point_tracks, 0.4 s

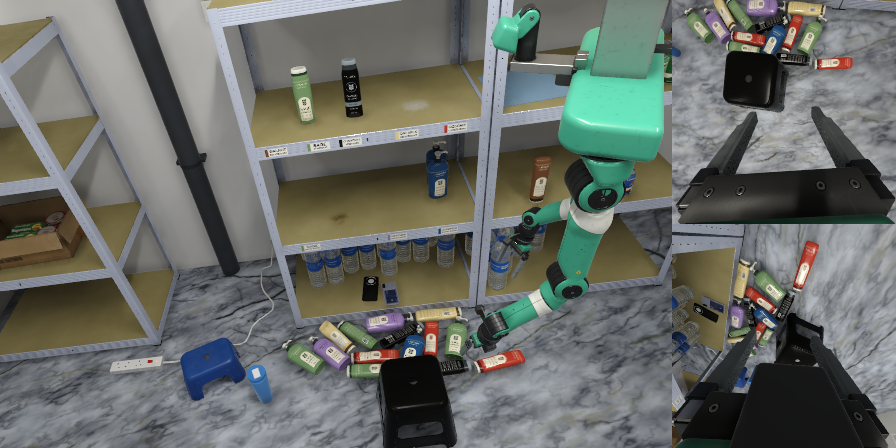R 645 162 1875, -17 76 62, 39 63 -67, 80. L 457 408 1625, -2 50 87, 96 -23 16, 80. Base. Camera 2000, -13 -76 -64
0: (518.4, 242.5, 1.800)
1: (497.6, 257.0, 1.908)
2: (513.9, 275.3, 1.841)
10: (484.6, 336.4, 1.521)
11: (488.2, 343.3, 1.633)
12: (460.2, 351.6, 1.617)
base: (0.000, 0.000, 0.000)

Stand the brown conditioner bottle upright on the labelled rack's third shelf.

0: (525.6, 229.6, 1.818)
1: (504.5, 242.5, 1.930)
2: (525.0, 259.1, 1.879)
10: (484.6, 336.5, 1.521)
11: (488.2, 343.3, 1.633)
12: (460.3, 351.6, 1.617)
